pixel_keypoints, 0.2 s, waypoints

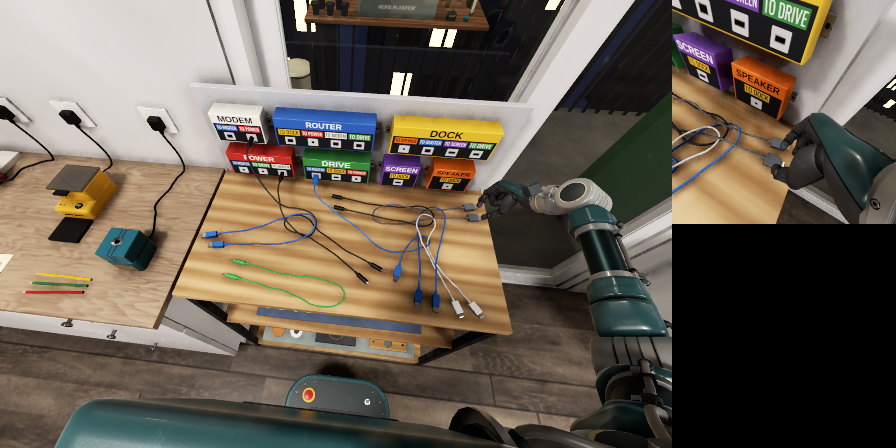R 405 -39 753, -38 51 77, -2 -84 54, 14, tips 15 27 125, 15 67 125, 6 43 74, -10 40 66, -22 39 60. Base. Head 6 57. Camera 664, 0 -54 -84

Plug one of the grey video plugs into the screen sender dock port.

R683440504645485506642474500t500500500i500500500m500500498r500500500l500500500 B500500500
